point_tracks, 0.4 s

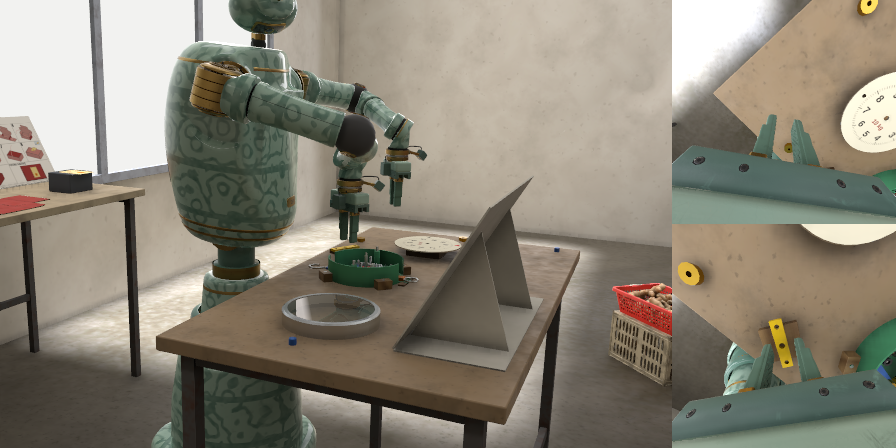R 33 33 1847, -2 98 19, 58 17 -79, 30. L 172 -66 2038, -3 98 21, 26 21 -94, 22. Base. Camera 458, 2 -98 -21
0: (348.7, 190.5, 1.824)
1: (341.8, 234.0, 1.867)
2: (353.2, 237.5, 1.827)
10: (396.2, 159.1, 2.013)
11: (396.8, 201.7, 2.018)
12: (391.8, 199.1, 2.058)
base: (0.000, 0.000, 0.000)

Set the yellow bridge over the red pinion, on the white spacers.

0: (346.1, 196.5, 1.828)
1: (339.2, 239.8, 1.870)
2: (350.6, 243.4, 1.831)
